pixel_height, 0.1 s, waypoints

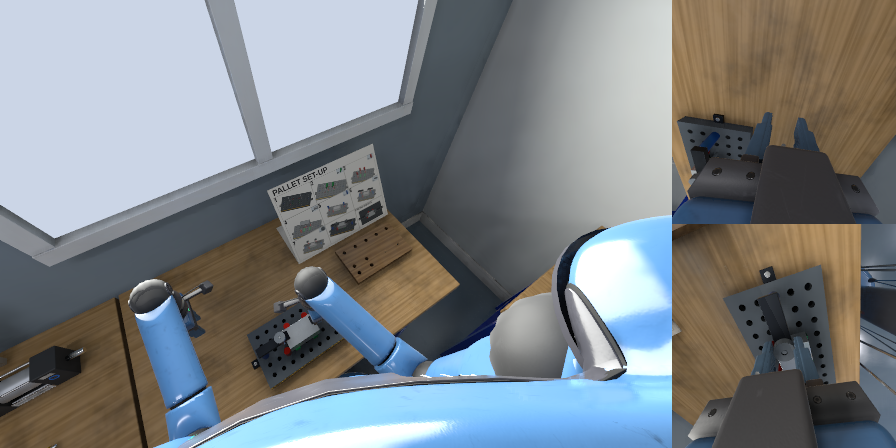R -56 794 238, 0 100 0, 45 0 -89, 29. L -390 780 199, 0 100 -1, -55 1 84, 34. Base. Camera 900, 0 82 57, 100 0 0

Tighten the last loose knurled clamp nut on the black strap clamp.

R316313106500500500510 L195325121 B500500500
